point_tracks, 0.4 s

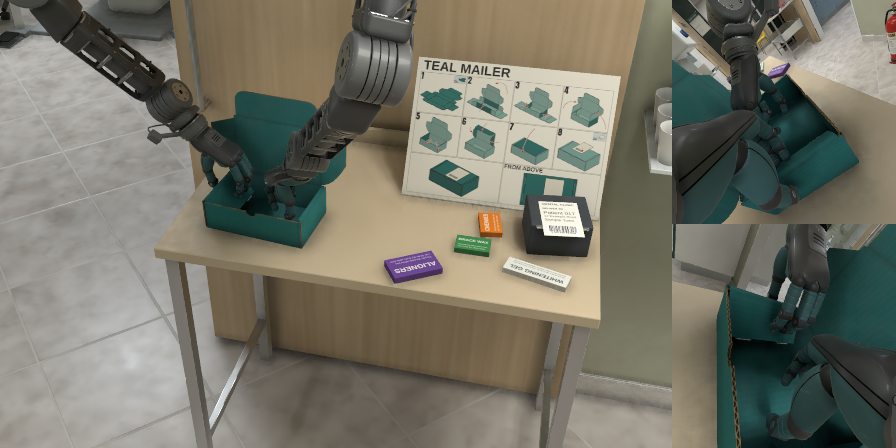R -114 -25 1698, 2 81 59, -51 -50 70, 24, tips 16 19 123, 17 73 123, 6 44 72, -10 41 64. L -232 -74 1732, 8 78 62, -94 -15 32, 33, tips 15 -25 124, 21 -73 125, 4 -73 125, -12 -70 122. Base. Camera 1807, -1 -81 -59
0: (277.0, 162.5, 1.627)
1: (285.5, 216.3, 1.683)
2: (275.7, 206.1, 1.713)
3: (0.016, 0.019, 0.123)
4: (0.017, 0.073, 0.123)
5: (0.006, 0.044, 0.072)
6: (-0.010, 0.041, 0.064)
10: (216.9, 140.9, 1.658)
11: (215.6, 186.7, 1.741)
12: (237.7, 190.0, 1.724)
13: (0.015, -0.025, 0.124)
14: (0.021, -0.073, 0.125)
15: (0.004, -0.073, 0.125)
16: (-0.012, -0.070, 0.122)
base: (0.000, 0.000, 0.000)

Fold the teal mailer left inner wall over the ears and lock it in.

0: (273.0, 144.4, 1.597)
1: (283.8, 199.9, 1.653)
2: (271.3, 188.5, 1.687)
3: (0.016, 0.015, 0.110)
4: (0.016, 0.076, 0.108)
5: (0.006, 0.043, 0.075)
6: (-0.010, 0.041, 0.066)
10: (223.8, 149.3, 1.664)
11: (220.0, 192.7, 1.747)
12: (232.8, 196.3, 1.740)
13: (0.015, -0.034, 0.122)
14: (0.021, -0.067, 0.124)
15: (0.004, -0.069, 0.124)
16: (-0.012, -0.066, 0.122)
